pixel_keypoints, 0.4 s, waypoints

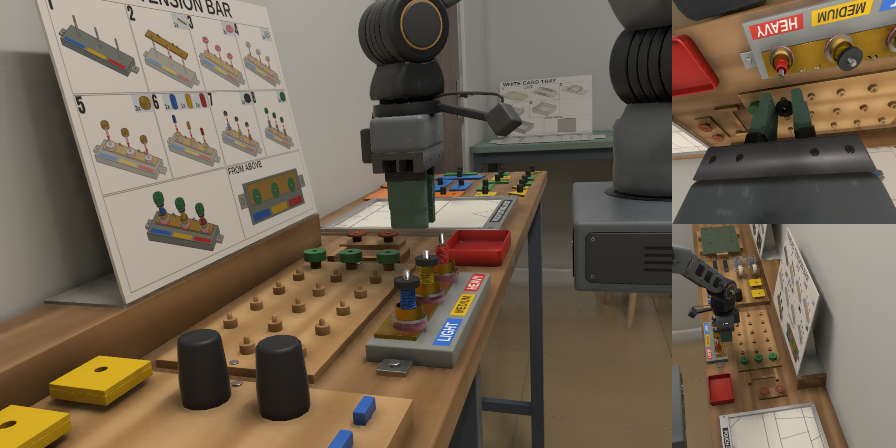R 82 -11 655, 8 98 19, -36 21 -91, 21. Camera 202, -8 -98 -19

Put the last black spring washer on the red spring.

R601308477609479471604487484
